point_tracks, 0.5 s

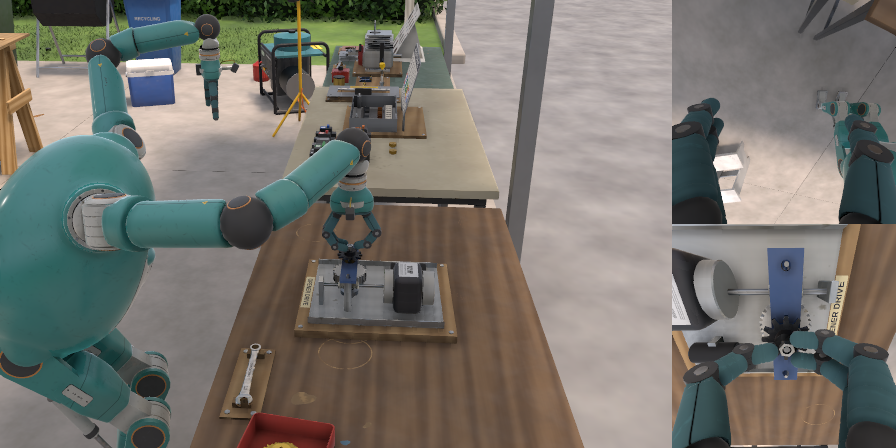R 33 54 1495, 0 90 43, -100 -1 2, 11, tips 0 -14 130, 12 14 131, -12 14 131. L -364 -345 2069, 0 90 44, 23 42 -88, 126, tips 0 75 145, 12 -74 147, -12 -74 147. Base. Camera 829, 0 -90 -44
0: (350.9, 196.8, 1.443)
1: (357.3, 248.2, 1.495)
2: (342.9, 248.0, 1.495)
3: (0.000, -0.014, 0.130)
4: (0.012, 0.014, 0.131)
5: (-0.012, 0.014, 0.131)
10: (209.6, 66.9, 2.016)
11: (214.6, 114.1, 2.005)
12: (210.9, 100.5, 2.133)
13: (0.000, 0.075, 0.145)
14: (0.012, -0.074, 0.147)
15: (-0.012, -0.074, 0.147)
base: (0.000, 0.000, 0.000)

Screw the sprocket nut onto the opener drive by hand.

0: (350.7, 197.0, 1.443)
1: (355.7, 247.5, 1.498)
2: (344.4, 249.0, 1.492)
3: (0.000, -0.013, 0.129)
4: (0.012, 0.011, 0.130)
5: (-0.012, 0.006, 0.131)
10: (209.5, 66.7, 2.016)
11: (214.6, 114.0, 2.005)
12: (210.9, 100.4, 2.132)
